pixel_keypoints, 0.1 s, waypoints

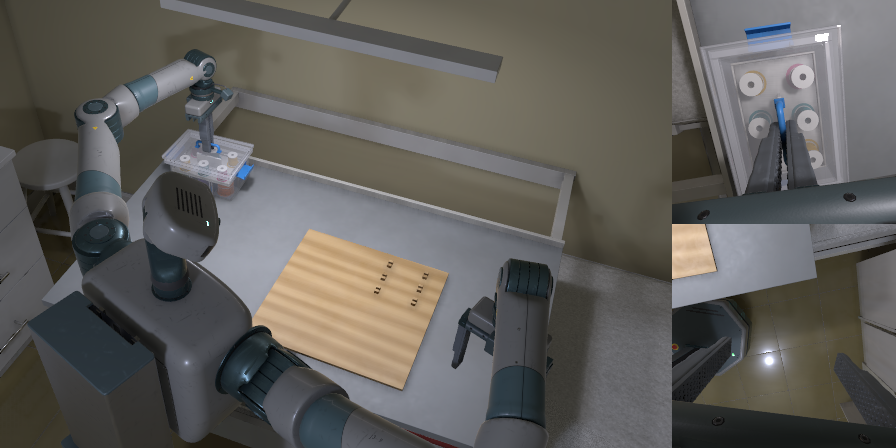R 273 278 1274, -5 72 69, 77 47 -44, 128. L -370 -225 2099, -2 77 64, -34 59 -73, 7. Base. Camera 1431, 4 -72 -69

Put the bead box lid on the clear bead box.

R667672500618699500690770500 L369336499371390504374385501 B500500500
